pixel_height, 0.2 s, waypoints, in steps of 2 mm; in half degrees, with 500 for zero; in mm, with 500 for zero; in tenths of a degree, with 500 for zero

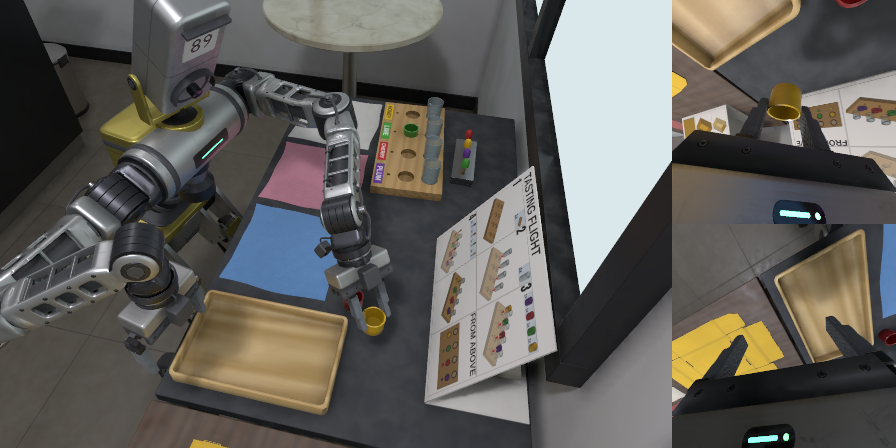R -248 683 391, 0 100 0, 43 0 90, 110. L 80 761 476, 30 85 -44, 82 0 57, 43. Base. Camera 1665, 1 73 68, 100 -1 0

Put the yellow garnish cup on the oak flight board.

R175333491 L376279453500487501496 B500500500
